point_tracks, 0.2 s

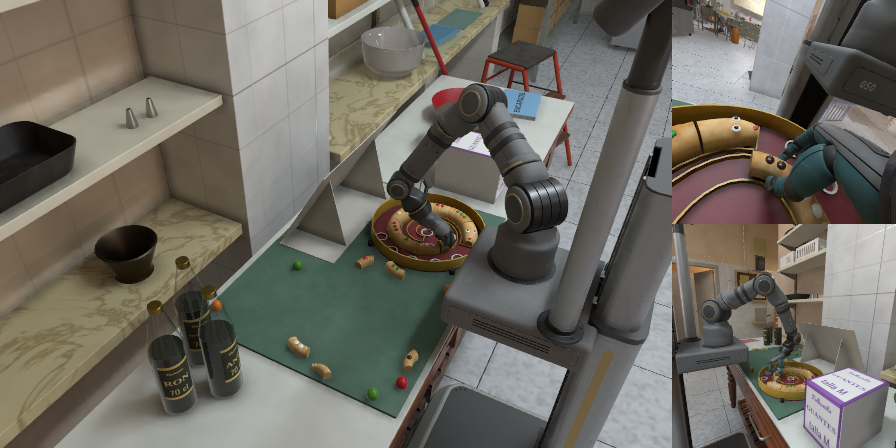R 302 49 1595, 31 57 76, 62 49 -62, 11, tips 13 23 104, 13 55 105, 5 38 53. Base. Camera 1045, 0 -79 -61
0: (436.9, 215.4, 1.504)
1: (440.3, 238.0, 1.605)
2: (448.5, 243.7, 1.585)
3: (0.013, 0.023, 0.104)
4: (0.013, 0.055, 0.105)
5: (0.005, 0.038, 0.053)
base: (0.000, 0.000, 0.000)

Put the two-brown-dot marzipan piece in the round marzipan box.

0: (436.0, 216.3, 1.506)
1: (441.0, 240.2, 1.602)
2: (446.2, 244.0, 1.590)
3: (0.014, 0.035, 0.101)
4: (0.015, 0.043, 0.102)
